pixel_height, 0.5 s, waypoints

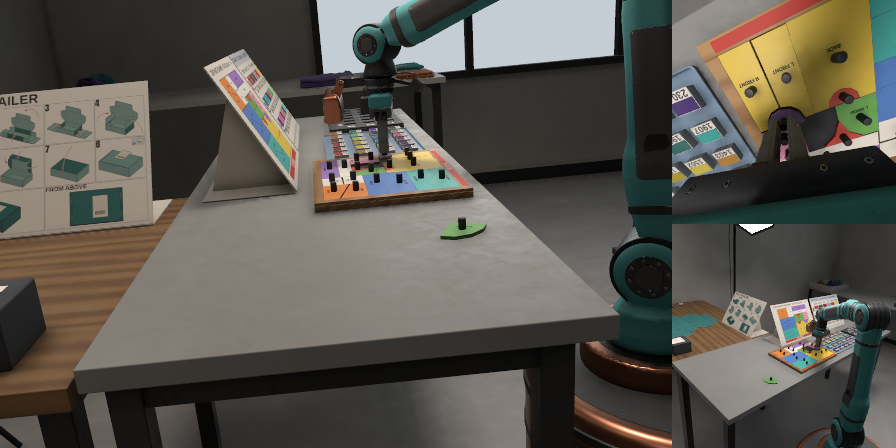R 81 283 1463, -1 100 0, -11 0 -99, 11. Camera 331, -3 30 96, 100 9 0

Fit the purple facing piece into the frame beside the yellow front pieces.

R384150039500500500497
